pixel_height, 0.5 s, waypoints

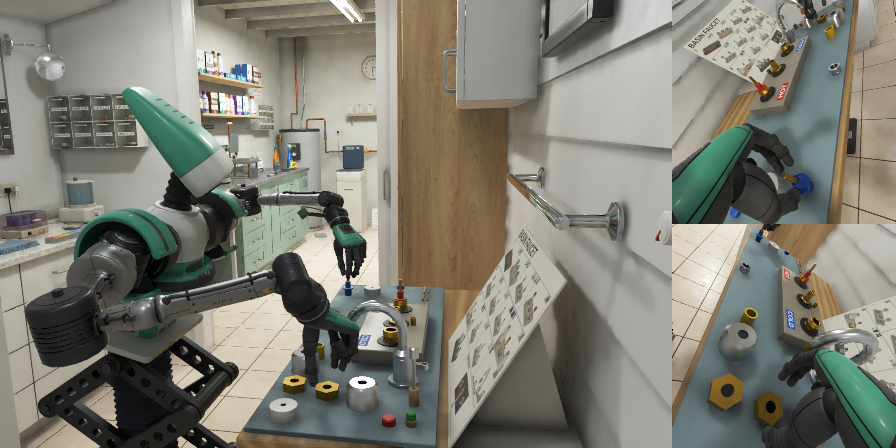R -27 415 903, -1 100 0, 57 0 82, 58, tips 15 10 124, 23 83 125, 6 84 125, -10 40 66, -22 39 60. L 22 396 1491, 3 100 -4, -48 4 88, 26, tips 15 -26 124, 24 -67 125, 6 -67 125, -10 -41 66, -22 -39 60. Base. Camera 470, 0 17 99, 100 2 0

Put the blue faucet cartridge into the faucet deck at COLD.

R325369057499501500501t500499500i500501500m500500501r500500500l500500500 L346281048500500501488t500495500i500509500m501508500r500500499l500500500 B500500500
